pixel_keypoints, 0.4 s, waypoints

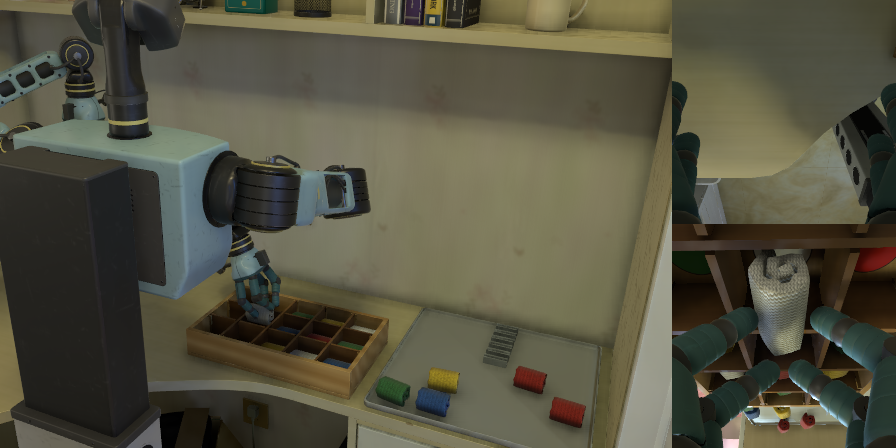R -154 181 1473, 37 91 18, 39 -33 86, 30, tips 19 -23 131, 19 24 131, -19 11 127, -19 -11 127. L -541 -146 1456, -3 93 37, 92 17 -36, 112, tips 19 66 131, 19 -66 131, -19 -66 131, -19 66 131. Base. Camera 808, 3 -93 -37

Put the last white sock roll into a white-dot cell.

R409554502423636500436619504t500496500i500503500m500503500r500497500 L247317500 B500500500
